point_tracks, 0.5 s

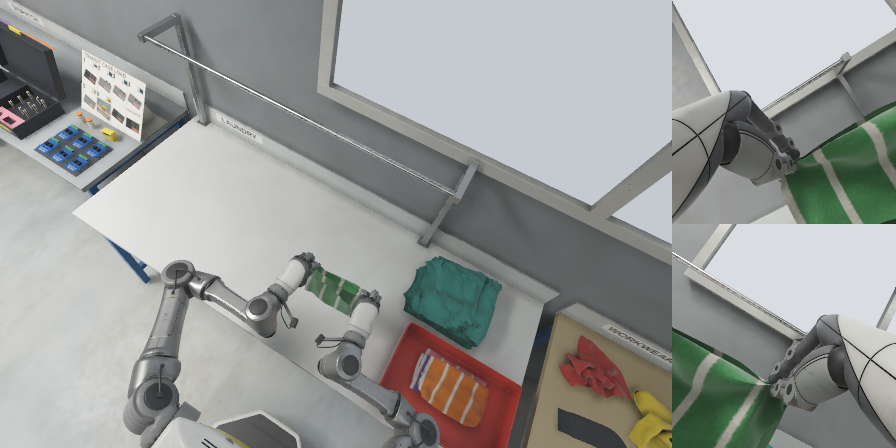R 93 218 1110, 22 -26 94, 40 -86 -32, 0, tips 17 42 134, 26 54 136, 2 53 134, -11 50 131. L -68 130 1145, 40 -15 91, -40 86 32, 0, tips 17 -42 135, 26 -55 136, 2 -54 135, -11 -49 131. Base. Camera 1461, 11 -53 -84
0: (359.3, 313.7, 0.997)
1: (363.9, 297.0, 1.113)
2: (366.7, 291.8, 1.106)
3: (0.017, 0.042, 0.134)
4: (0.026, 0.054, 0.136)
5: (0.002, 0.053, 0.134)
6: (-0.011, 0.050, 0.131)
10: (294.3, 274.9, 1.037)
11: (312.1, 266.9, 1.149)
12: (314.6, 261.6, 1.142)
13: (0.017, -0.042, 0.135)
14: (0.026, -0.055, 0.136)
15: (0.002, -0.054, 0.135)
16: (-0.011, -0.049, 0.131)
base: (0.000, 0.000, 0.000)

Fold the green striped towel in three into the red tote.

0: (359.2, 313.8, 0.996)
1: (363.9, 297.1, 1.112)
2: (366.6, 291.9, 1.106)
3: (0.023, 0.085, 0.110)
4: (0.018, 0.029, 0.122)
5: (0.006, 0.042, 0.128)
6: (-0.011, 0.052, 0.132)
10: (294.1, 275.0, 1.036)
11: (312.0, 266.9, 1.148)
12: (314.4, 261.7, 1.142)
13: (0.023, -0.086, 0.110)
14: (0.018, -0.028, 0.122)
15: (0.006, -0.042, 0.128)
16: (-0.011, -0.051, 0.131)
base: (-0.001, -0.155, 0.003)
